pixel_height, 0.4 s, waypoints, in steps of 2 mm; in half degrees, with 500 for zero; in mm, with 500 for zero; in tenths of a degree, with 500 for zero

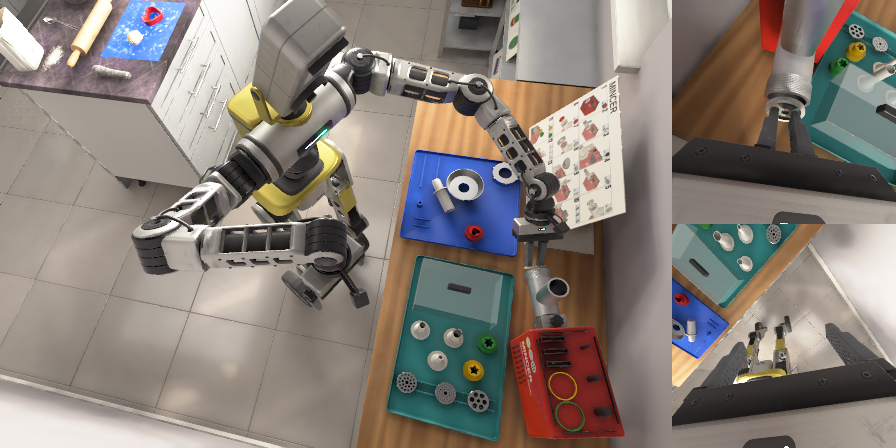R -69 816 253, 0 100 0, -68 0 -73, 110. L 423 1111 384, 3 75 -66, -100 0 -4, 17. Base. Camera 2076, -8 90 42, 100 9 0

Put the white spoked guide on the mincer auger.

R337281630 L535267483499500500484 B500500500
